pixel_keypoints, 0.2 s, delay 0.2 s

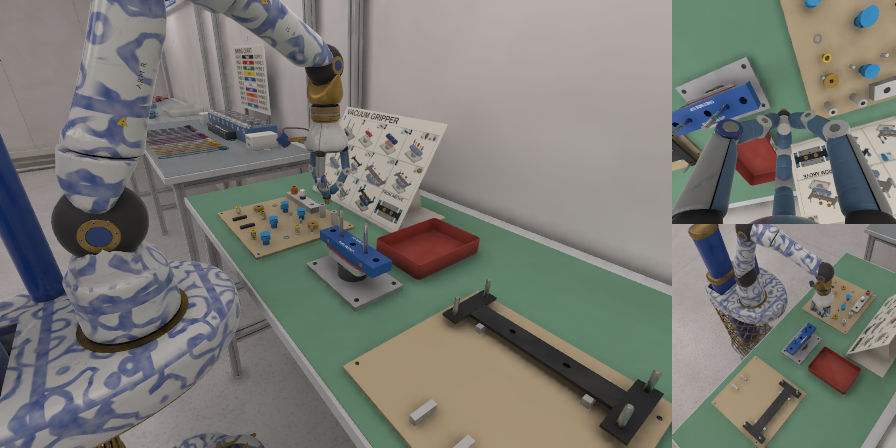R -19 -78 767, 1 90 44, 29 -43 86, 9, tips 0 -14 146, 12 7 146, -8 5 145. Base. Camera 1269, -1 -90 -44

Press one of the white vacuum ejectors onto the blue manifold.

R496383424496472431499466425t500520488i477484483m523487483 B500500500
